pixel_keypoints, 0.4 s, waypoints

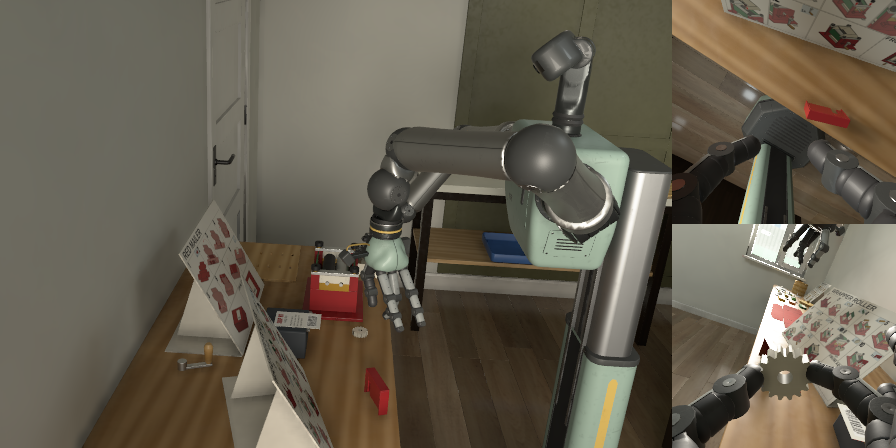R 133 91 1797, -5 34 -94, -88 -46 -12, 28, tips 0 -23 144, 23 78 145, 0 23 146, -23 77 145. L 84 155 1313, -4 93 35, -47 -33 82, 34, tips 0 27 145, 23 -103 129, 0 -25 147, -23 -103 129. Base. Camera 909, 6 -93 -35

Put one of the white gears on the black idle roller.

R549525499555554499544546500t500534482i500500500m500449466r500500500 L547534499537613497549629501t500499500i500500500m500500500r500500500 B508450500
